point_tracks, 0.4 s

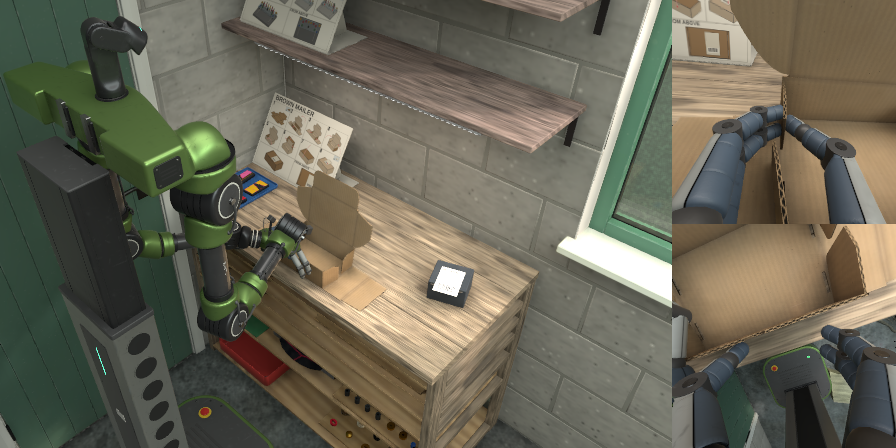R -124 128 1997, 21 67 71, 54 53 -66, 79, tips 0 -48 145, 12 48 147, -12 48 147. L -146 34 2138, 67 -14 72, 70 44 -56, 0, tips 0 6 144, 12 -7 145, -12 -7 146. Camera 2274, 0 -78 -62
0: (286.4, 238.4, 1.911)
1: (288.7, 254.4, 2.029)
2: (304.1, 272.0, 1.964)
3: (0.000, -0.048, 0.145)
4: (0.012, 0.048, 0.147)
5: (-0.012, 0.048, 0.147)
10: (266.0, 238.5, 2.051)
11: (294.4, 234.2, 2.132)
12: (290.5, 231.5, 2.144)
13: (0.000, 0.006, 0.144)
14: (0.012, -0.007, 0.145)
15: (-0.012, -0.007, 0.146)

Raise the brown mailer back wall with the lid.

0: (293.1, 245.4, 1.869)
1: (291.7, 258.7, 2.001)
2: (315.8, 284.0, 1.902)
3: (0.000, -0.081, 0.143)
4: (0.012, 0.074, 0.146)
5: (-0.012, 0.073, 0.147)
10: (266.4, 240.4, 2.059)
11: (294.6, 236.4, 2.140)
12: (290.8, 233.7, 2.151)
13: (0.000, -0.021, 0.126)
14: (0.012, 0.017, 0.133)
15: (-0.012, 0.017, 0.132)
